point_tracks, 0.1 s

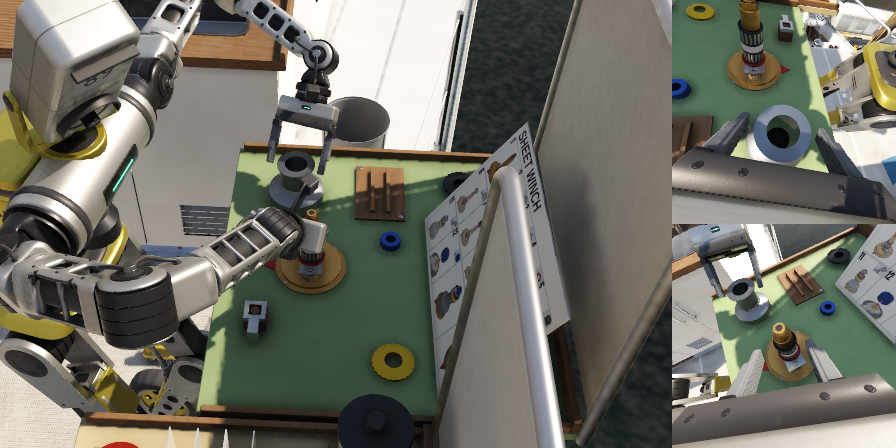R -54 9 1391, 19 -2 98, 95 24 -18, 59. L -78 -119 1579, -24 97 6, -95 -24 18, 92. Base. Camera 1184, 3 -67 -74
0: (285.9, 230.3, 1.273)
1: (282.1, 222.7, 1.398)
2: (325.4, 233.9, 1.384)
10: (309.6, 101.3, 1.572)
11: (268.0, 155.1, 1.589)
12: (322.6, 168.4, 1.570)
base: (0.000, 0.000, 0.000)

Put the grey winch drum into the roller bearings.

0: (286.2, 229.9, 1.272)
1: (282.2, 222.5, 1.397)
2: (325.6, 233.7, 1.383)
10: (309.5, 101.5, 1.572)
11: (268.0, 155.2, 1.589)
12: (322.5, 168.5, 1.570)
